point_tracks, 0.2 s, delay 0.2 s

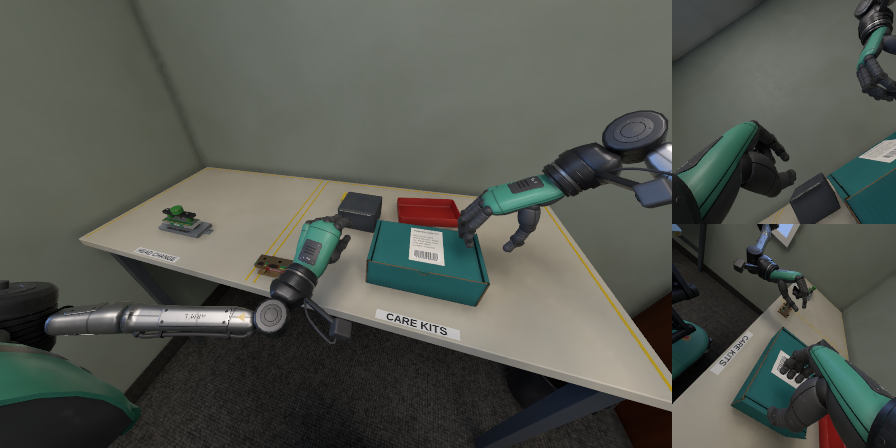R 292 36 428, 5 79 62, -95 -15 26, 50, tips 15 14 124, 21 79 125, 4 80 126, -12 80 122, -28 81 109. L 24 18 478, 46 -17 87, -16 95 27, 5, tips 15 -32 125, 15 -61 125, 7 -43 74, -10 -40 66, -21 -39 60. Base. Head 19 30. Camera 1288, -5 -79 -62
0: (516.5, 186.1, 0.354)
1: (509.2, 245.1, 0.418)
2: (467.4, 238.8, 0.437)
3: (0.015, 0.014, 0.124)
4: (0.021, 0.079, 0.125)
5: (0.004, 0.080, 0.126)
6: (-0.012, 0.080, 0.122)
7: (-0.028, 0.081, 0.109)
10: (316.1, 245.9, 0.374)
11: (345.3, 236.7, 0.482)
12: (347.3, 225.6, 0.475)
13: (0.015, -0.032, 0.125)
14: (0.015, -0.061, 0.125)
15: (0.007, -0.043, 0.074)
16: (-0.010, -0.040, 0.066)
17: (-0.021, -0.039, 0.060)
base: (0.000, 0.000, 0.000)
head: (0.329, 0.526)

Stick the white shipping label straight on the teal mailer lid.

0: (521.4, 185.5, 0.350)
1: (513.7, 245.2, 0.415)
2: (471.3, 239.0, 0.433)
3: (0.015, 0.013, 0.124)
5: (0.004, 0.079, 0.126)
10: (315.9, 245.9, 0.374)
11: (345.1, 236.8, 0.482)
12: (347.1, 225.7, 0.475)
15: (0.006, -0.043, 0.073)
16: (-0.010, -0.040, 0.065)
17: (-0.021, -0.039, 0.059)
